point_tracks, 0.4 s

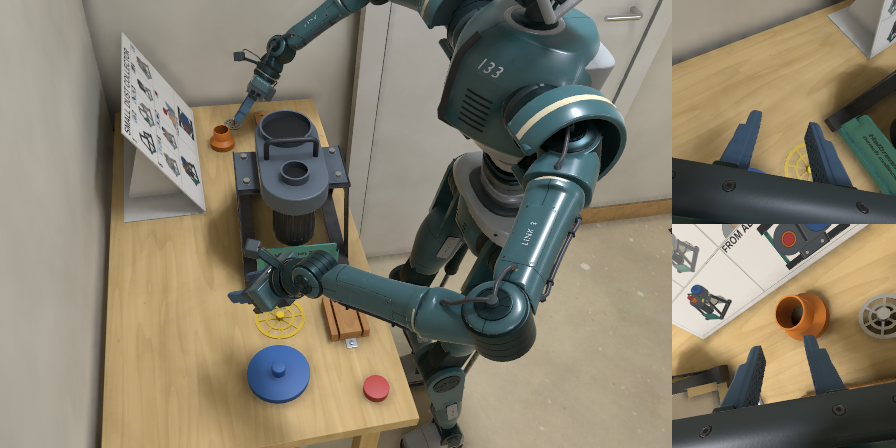R -258 -287 1643, -56 80 21, -12 -33 94, 40. L -167 116 1126, -65 18 74, 53 -58 61, 45. Base. Camera 1084, 6 -69 -72
0: (262.5, 77.4, 1.618)
1: (238.3, 117.6, 1.615)
2: (238.9, 113.9, 1.671)
10: (282.4, 279.1, 1.038)
11: (254.5, 275.0, 1.146)
12: (232.5, 297.9, 1.106)
base: (0.000, 0.000, 0.000)

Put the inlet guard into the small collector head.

0: (269.1, 77.2, 1.640)
1: (240.1, 113.0, 1.660)
2: (242.2, 104.6, 1.711)
10: (282.4, 279.2, 1.038)
11: (254.6, 275.0, 1.146)
12: (232.5, 298.0, 1.106)
